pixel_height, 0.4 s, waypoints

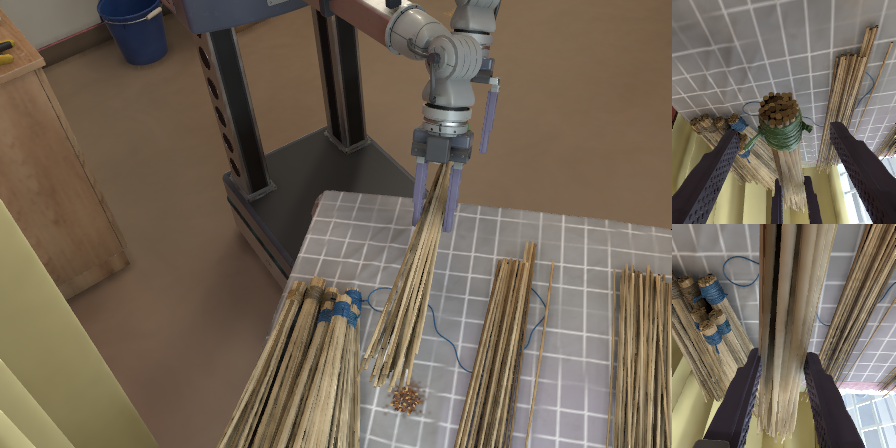R 68 763 711, -16 87 -46, 94 0 -33, 35. L 121 752 873, -19 83 -53, 95 0 -33, 80. Camera 951, -7 73 68, 99 10 0

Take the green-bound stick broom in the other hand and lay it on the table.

R432217194495500502491 L463112209491500503500
